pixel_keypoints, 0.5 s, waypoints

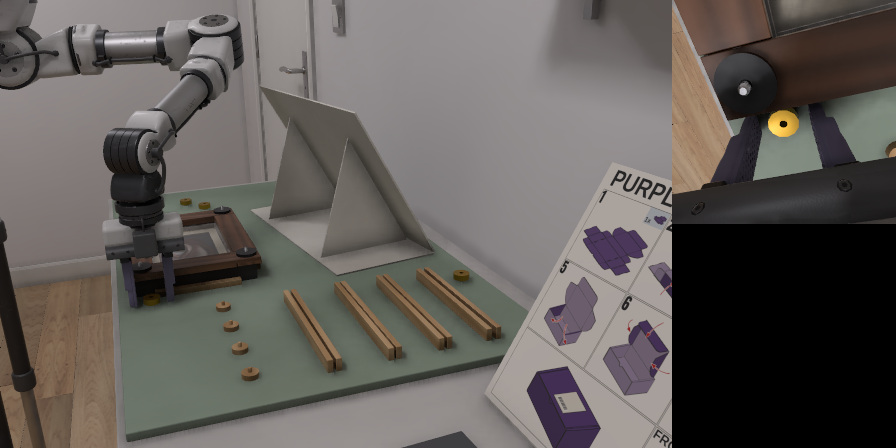R -281 108 1051, 3 95 32, 95 -13 28, 44. Base. Camera 456, -4 -95 -32

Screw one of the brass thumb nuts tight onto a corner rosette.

R306492500308605505324602494 B500500500
